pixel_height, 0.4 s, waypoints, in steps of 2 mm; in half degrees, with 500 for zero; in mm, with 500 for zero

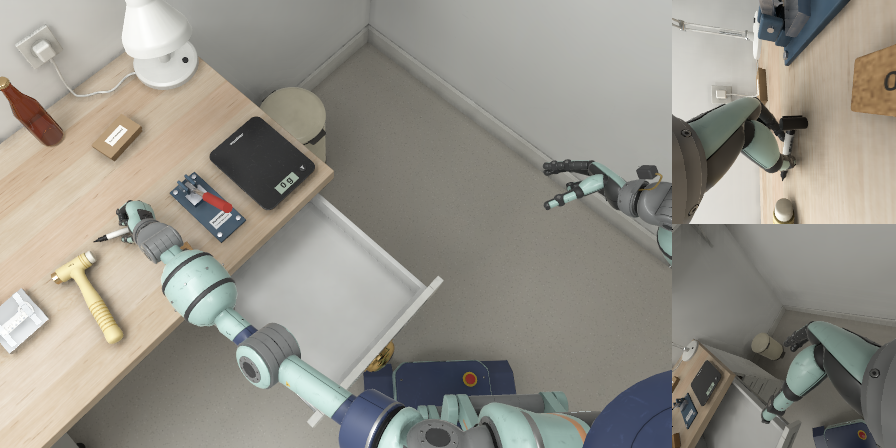R 423 922 445, -86 51 3, 29 43 86, 96, tips 15 -12 123, 23 106 124, 6 106 125, -10 40 66. L -475 1158 442, -71 70 -8, 10 -1 -99, 15, tips 15 -26 125, 15 -68 126, 6 -43 74, -10 -40 66. Camera 2031, 1 93 37, 100 -1 0

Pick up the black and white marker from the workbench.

Rt500500500i500500500m500500500r500500500 L128226436500497500501t500500500i499500500m500500500r500500500
